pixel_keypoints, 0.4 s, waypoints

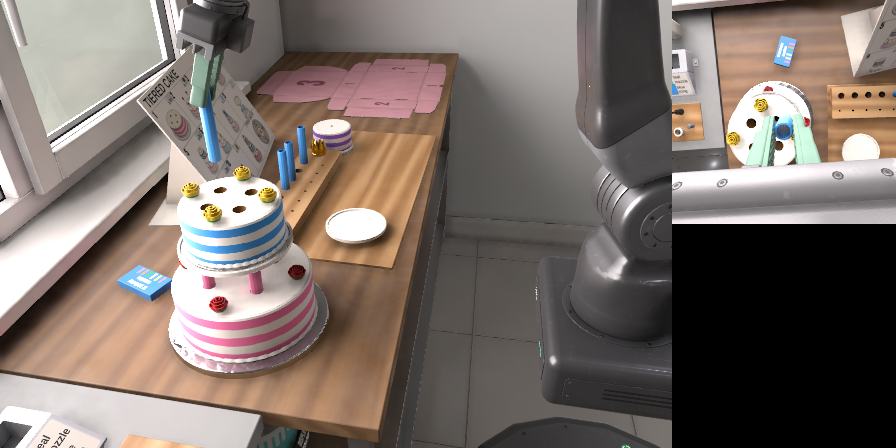R -176 -173 776, -28 77 58, 23 -53 82, 17. Base. Camera 612, -6 -84 -53

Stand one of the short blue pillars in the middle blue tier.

R365180413346330423356315419 B500500500
